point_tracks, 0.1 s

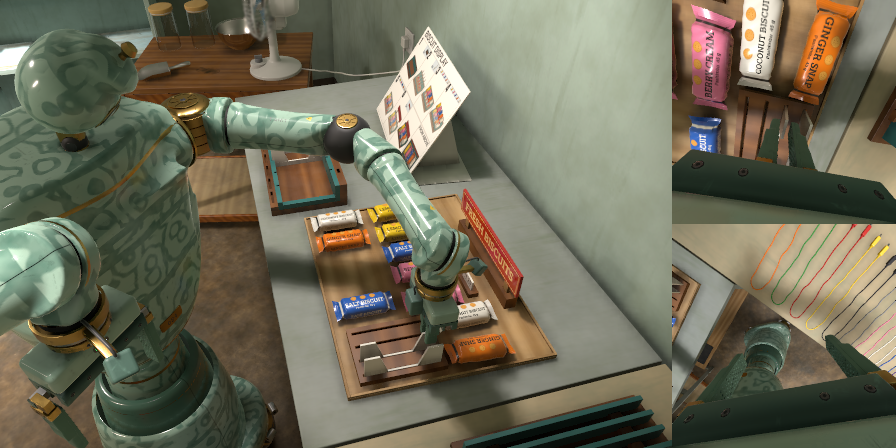R -251 193 588, 3 75 66, -46 60 -66, 110. L 168 197 931, 3 75 66, 20 64 -74, 14. Base. Camera 838, -3 -75 -66
0: (78.0, 326.5, 0.508)
1: (154.9, 347.7, 0.631)
2: (71.1, 440.5, 0.545)
10: (433.7, 287.0, 0.852)
11: (430.7, 338.8, 0.918)
12: (424.5, 324.0, 0.943)
base: (0.000, 0.000, 0.000)

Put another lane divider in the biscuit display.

0: (77.7, 326.3, 0.508)
1: (154.8, 347.6, 0.631)
2: (71.0, 440.4, 0.545)
10: (432.5, 291.4, 0.859)
11: (429.8, 342.5, 0.926)
12: (423.6, 327.7, 0.951)
